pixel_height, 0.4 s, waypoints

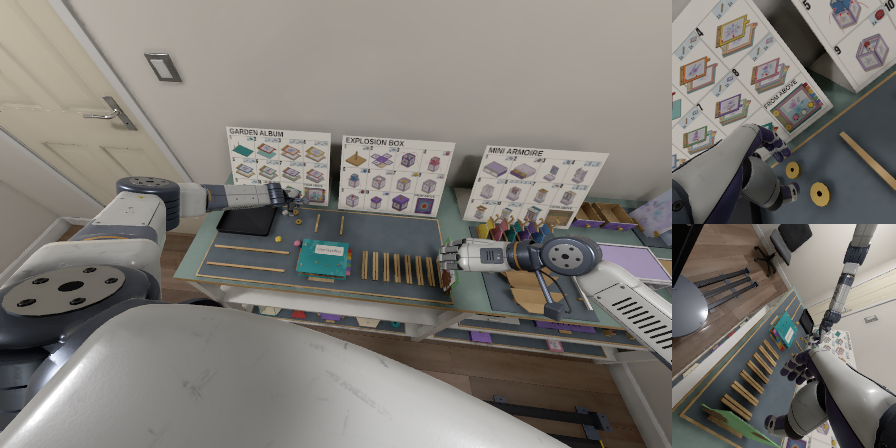R 326 548 252, 6 93 35, -99 2 11, 60, tips 15 9 125, 21 84 125, 4 84 125, -12 85 122, -27 87 109. L -172 729 586, 0 100 0, -16 0 -99, 37, tips 15 -21 124, 23 -73 125, 6 -73 125, -10 -40 66, -21 -39 59. Base. Head 21 55. Camera 771, 0 82 58, 100 0 0

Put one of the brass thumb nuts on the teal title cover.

R458264222500500500499t500500500i500500500m500500500r500500500l500500500 L295211025500507500496t500497500i500504500m500503500r500500500l500500500 E500500
